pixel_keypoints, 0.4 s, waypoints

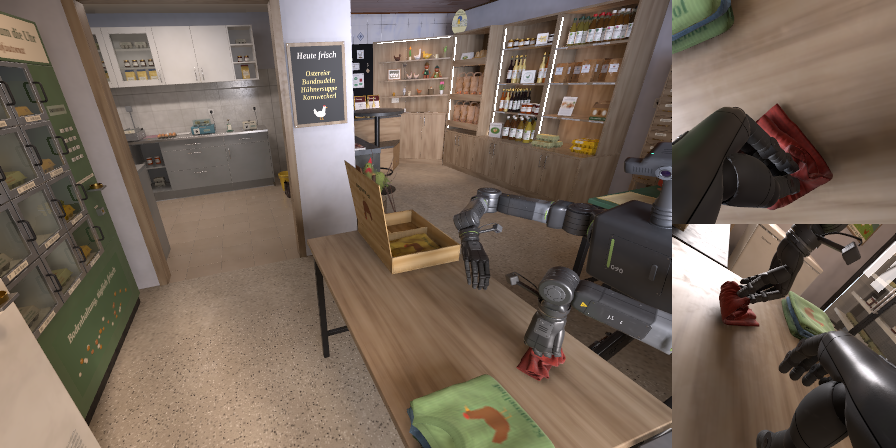R 477 194 1050, 2 99 12, -11 12 -99, 62, tips 15 8 124, 21 85 125, 4 85 125, -12 86 121, -28 88 109. L 555 319 855, 55 49 68, 55 -82 15, 0, tips 14 -38 126, 21 -52 126, 3 -51 126, -12 -47 121, -28 -49 109. Base. Camera 1543, -6 -91 -42

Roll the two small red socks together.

R642532499638581495644590504t500499500i500499500m500500500r500500500l500500500 L696663491702670496699681496t503479493i500510496m501506497r500500500l500499500 B500500500
